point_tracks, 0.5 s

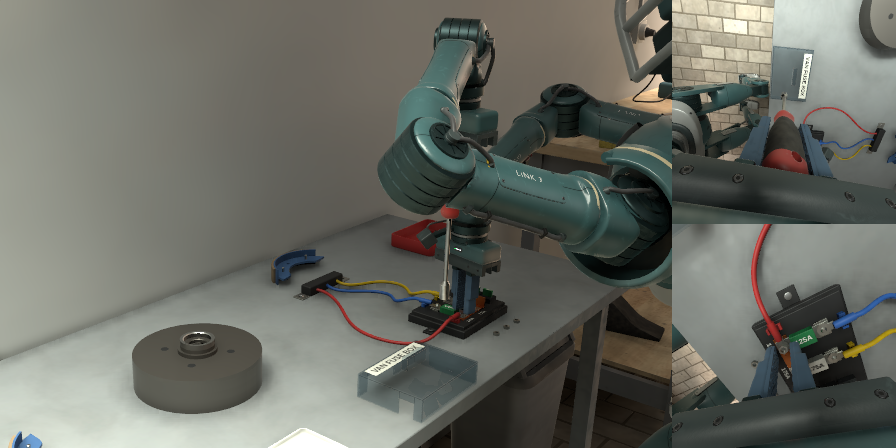R 223 140 1530, -2 95 31, -62 -25 74, 16. L 164 -47 1247, -2 95 31, -69 -24 69, 34. Base. Camera 652, 2 -95 -31
0: (467.6, 238.0, 1.493)
1: (470.6, 306.6, 1.517)
2: (455.5, 299.9, 1.544)
10: (456.2, 105.9, 1.210)
11: (436.1, 185.9, 1.265)
12: (465.4, 194.0, 1.228)
base: (0.000, 0.000, 0.000)

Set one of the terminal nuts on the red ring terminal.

0: (473.4, 228.4, 1.483)
1: (478.0, 298.2, 1.503)
2: (467.2, 291.3, 1.535)
10: (456.3, 105.6, 1.209)
11: (445.2, 188.1, 1.253)
12: (456.2, 191.1, 1.240)
